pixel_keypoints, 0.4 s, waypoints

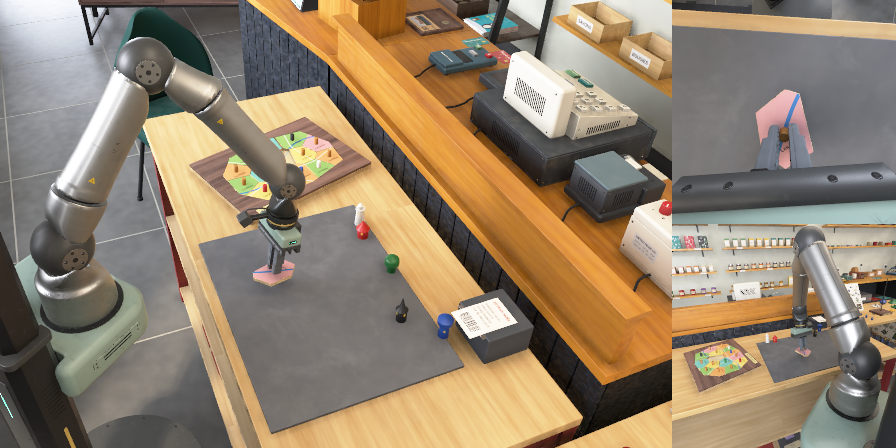R -138 94 1522, -17 81 56, -52 -56 65, 10. Base. Camera 1134, 1 -76 -65

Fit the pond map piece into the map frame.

R446449553439513557439504553 B500500500
